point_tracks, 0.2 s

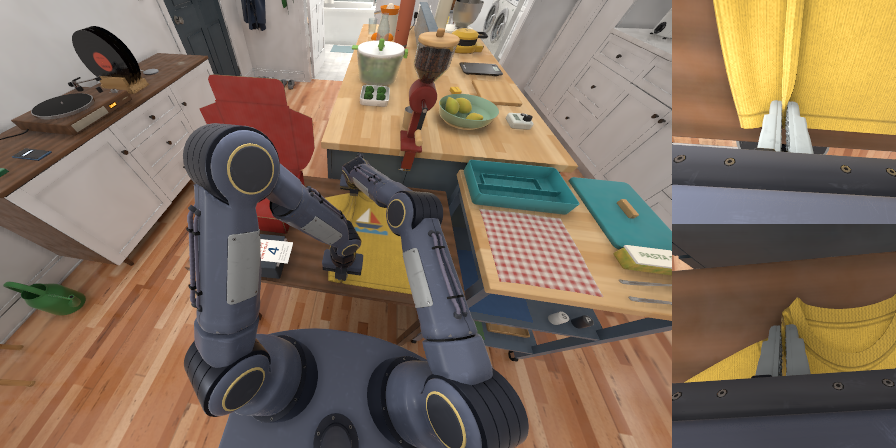R 80 -139 949, 8 16 98, 99 12 -10, 4. L 20 168 718, 1 60 80, 99 12 -10, 4. Base. Camera 688, 0 -61 -80
0: (354.2, 180.3, 0.831)
1: (351.2, 189.9, 0.950)
2: (356.8, 190.5, 0.948)
10: (341.9, 257.3, 0.623)
11: (345.0, 275.8, 0.717)
12: (337.5, 274.7, 0.720)
base: (0.000, 0.000, 0.000)

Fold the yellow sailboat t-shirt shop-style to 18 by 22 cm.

0: (354.3, 179.8, 0.828)
1: (351.0, 189.5, 0.947)
2: (357.0, 190.2, 0.945)
10: (342.1, 256.8, 0.620)
11: (345.3, 275.6, 0.714)
12: (337.2, 274.4, 0.717)
